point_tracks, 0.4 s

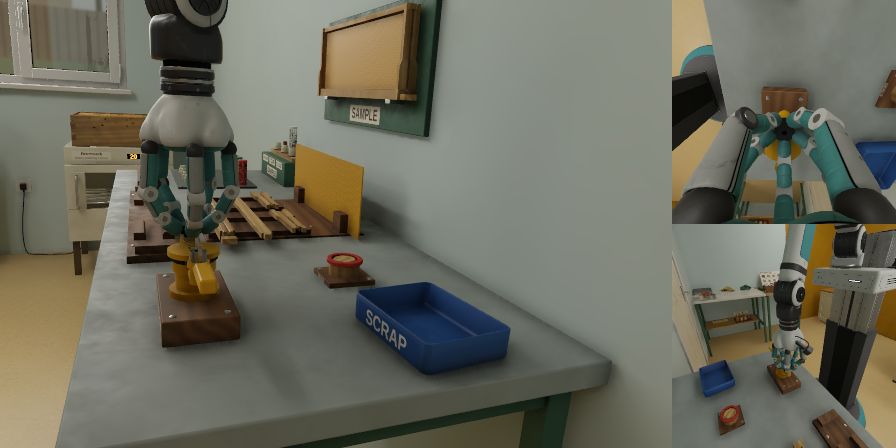R -177 -3 620, -5 97 24, 86 17 -48, 21, tips 0 -19 147, 18 -6 147, 10 15 146, -10 15 147, -17 -5 146. Base. Camera 257, 6 -97 -24
0: (187.2, 119.5, 0.591)
1: (176.7, 217.8, 0.629)
2: (201.3, 223.3, 0.610)
3: (0.000, -0.019, 0.147)
4: (0.018, -0.006, 0.147)
5: (0.010, 0.015, 0.146)
6: (-0.010, 0.015, 0.147)
7: (-0.017, -0.005, 0.146)
base: (0.000, 0.000, 0.000)

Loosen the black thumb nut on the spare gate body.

0: (186.6, 118.6, 0.590)
1: (176.8, 220.1, 0.614)
2: (199.2, 219.5, 0.623)
3: (0.000, -0.009, 0.142)
4: (0.005, -0.002, 0.140)
5: (0.003, 0.004, 0.139)
6: (-0.003, 0.004, 0.140)
7: (-0.006, -0.001, 0.140)
